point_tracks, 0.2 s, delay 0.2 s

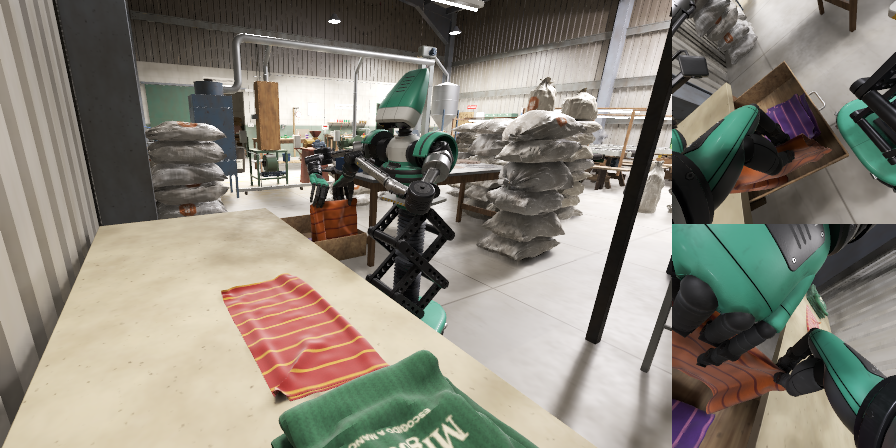R -69 -81 1404, -15 99 2, 48 9 -87, 0, tips 15 35 124, 21 48 125, 5 49 126, -13 47 122, -28 49 109. L 53 -98 1481, 10 97 20, 48 13 -86, 0, tips 15 -32 124, 21 -46 124, 5 -47 125, -12 -47 122, -28 -86 110. Base. Camera 1268, 1 -96 -29
0: (323.0, 176.0, 1.402)
1: (317.9, 203.8, 1.413)
2: (319.9, 204.0, 1.396)
3: (0.015, 0.035, 0.124)
4: (0.021, 0.048, 0.125)
5: (0.005, 0.049, 0.126)
6: (-0.013, 0.047, 0.122)
7: (-0.028, 0.049, 0.109)
10: (344.3, 174.4, 1.456)
11: (348.0, 201.4, 1.472)
12: (345.7, 201.0, 1.490)
13: (0.015, -0.032, 0.124)
14: (0.021, -0.046, 0.124)
15: (0.005, -0.047, 0.125)
16: (-0.012, -0.047, 0.122)
17: (-0.028, -0.086, 0.110)
base: (0.000, 0.000, 0.000)

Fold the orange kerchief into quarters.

0: (322.8, 171.5, 1.398)
1: (317.6, 199.4, 1.409)
2: (319.6, 199.5, 1.392)
3: (0.020, 0.074, 0.103)
4: (0.018, 0.027, 0.114)
5: (0.005, 0.036, 0.119)
10: (344.3, 170.0, 1.452)
11: (347.8, 197.1, 1.469)
12: (345.5, 196.8, 1.486)
13: (0.020, -0.070, 0.105)
14: (0.018, -0.026, 0.113)
15: (0.005, -0.037, 0.119)
16: (-0.012, -0.048, 0.122)
